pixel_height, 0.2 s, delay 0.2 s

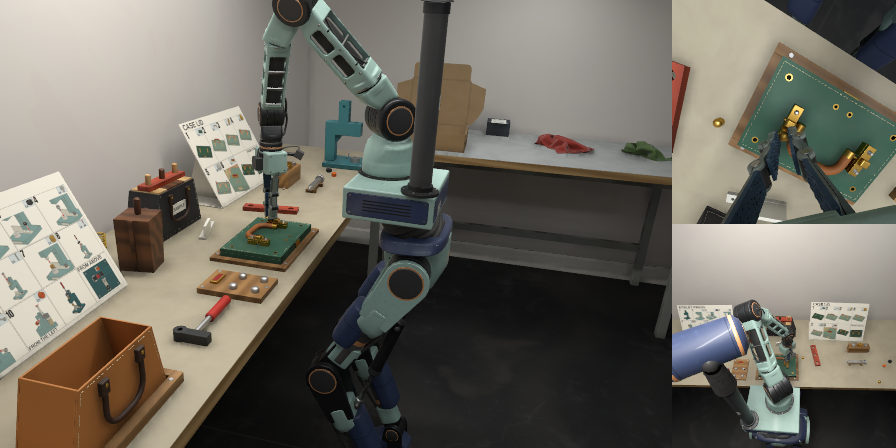R -167 560 1584, 0 100 0, 49 0 -87, 15. Base. Camera 638, 1 35 94, 100 -4 0

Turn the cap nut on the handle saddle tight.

R270211074500608499497 B500500500
